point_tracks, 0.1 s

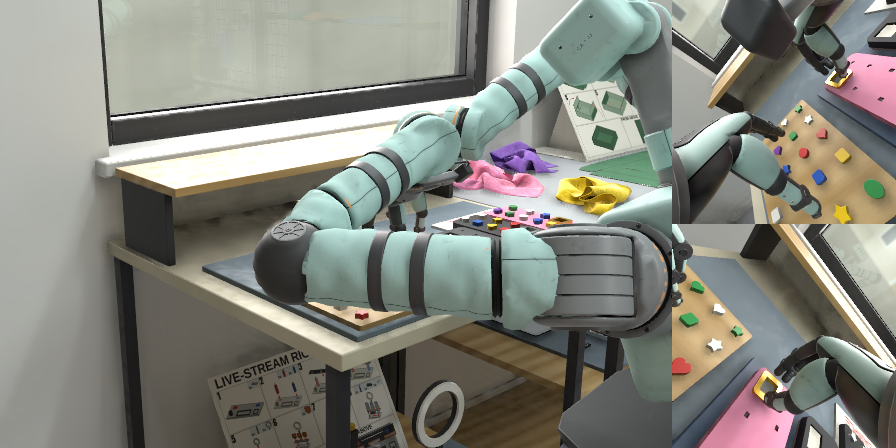R 115 14 1425, 0 96 30, -67 -22 70, 22, tips 12 22 105, 18 56 106, 4 57 105. L 65 39 1286, 0 96 28, 65 21 -73, 81, tips 13 10 103, 18 -86 105, 4 -90 105. Base. Camera 479, 0 -96 -28
0: (408.4, 158.9, 1.390)
1: (416.1, 234.5, 1.410)
2: (397.0, 228.6, 1.440)
3: (0.012, 0.022, 0.105)
4: (0.018, 0.056, 0.106)
5: (0.004, 0.057, 0.105)
10: (380.5, 169.6, 1.252)
11: (404.1, 258.4, 1.249)
12: (356.4, 242.2, 1.322)
13: (0.013, 0.010, 0.103)
14: (0.018, -0.086, 0.105)
15: (0.004, -0.090, 0.105)
base: (0.000, 0.000, 0.000)

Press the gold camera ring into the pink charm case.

0: (408.3, 160.0, 1.390)
1: (414.8, 235.2, 1.412)
2: (398.0, 230.0, 1.438)
3: (0.012, 0.026, 0.105)
4: (0.018, 0.053, 0.105)
5: (0.004, 0.053, 0.105)
10: (380.4, 169.6, 1.252)
11: (404.0, 258.4, 1.249)
12: (356.3, 242.3, 1.322)
14: (0.018, -0.089, 0.104)
